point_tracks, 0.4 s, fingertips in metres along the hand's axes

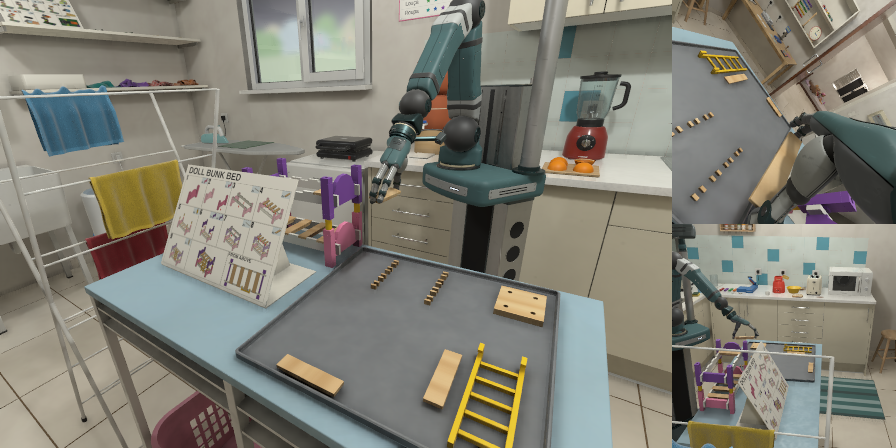R 125 -70 834, -16 91 38, -46 27 -84, 96, tips 15 -18 119, 24 125 113, 4 114 121. Base. Camera 462, -4 -93 -37
0: (397.7, 144.4, 0.789)
1: (394.2, 189.5, 0.883)
2: (377.9, 199.0, 0.785)
3 thumb: (0.015, -0.018, 0.119)
4 index: (0.024, 0.125, 0.113)
5 middle: (0.004, 0.114, 0.121)
base: (0.000, 0.000, 0.000)

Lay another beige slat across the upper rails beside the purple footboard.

0: (371.9, 122.8, 0.818)
1: (365.1, 166.3, 0.919)
2: (345.4, 172.6, 0.822)
3 thumb: (0.015, -0.012, 0.121)
4 index: (0.024, 0.124, 0.113)
5 middle: (0.004, 0.107, 0.123)
